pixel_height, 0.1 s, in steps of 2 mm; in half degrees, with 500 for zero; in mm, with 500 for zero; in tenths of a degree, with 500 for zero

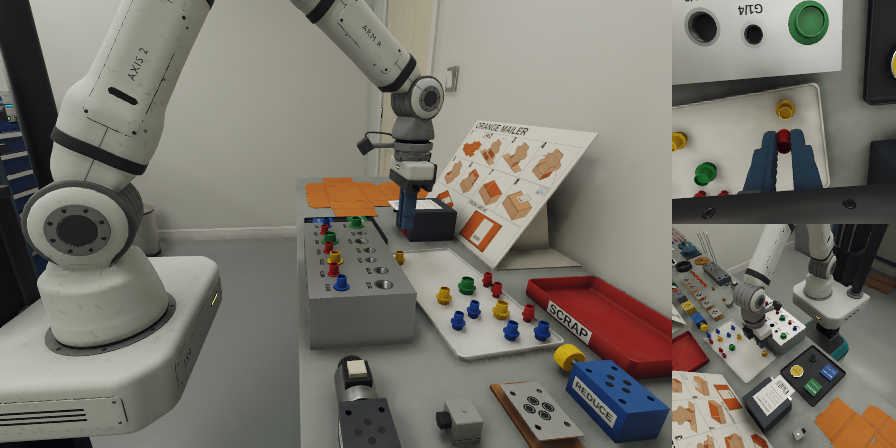R 137 218 618, 0 100 0, -12 0 99, 11. Base. Camera 1114, 0 34 94, 100 -1 0

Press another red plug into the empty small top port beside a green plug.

R384213458500500501489
